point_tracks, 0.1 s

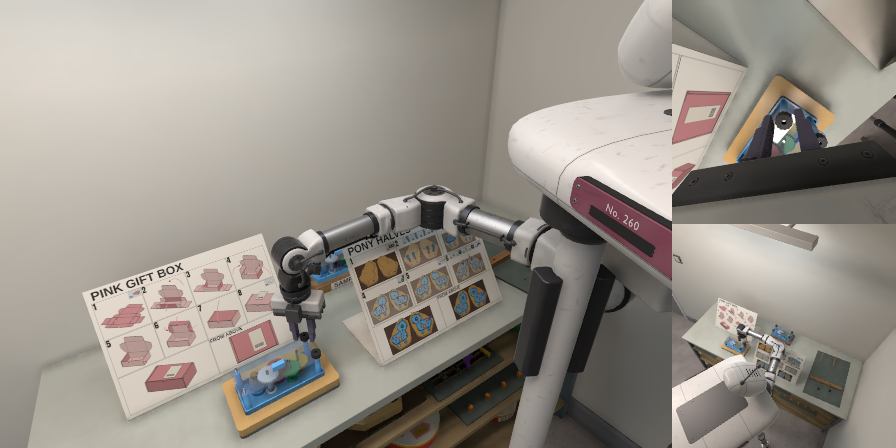R -75 262 884, 9 88 46, 97 2 -23, 29. Base. Camera 730, -9 -88 -46
0: (296.1, 293.6, 0.828)
1: (293.3, 332.9, 0.890)
2: (313.2, 334.8, 0.878)
base: (0.000, 0.000, 0.000)

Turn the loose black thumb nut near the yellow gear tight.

0: (296.1, 293.6, 0.828)
1: (292.9, 336.7, 0.879)
2: (313.3, 331.1, 0.889)
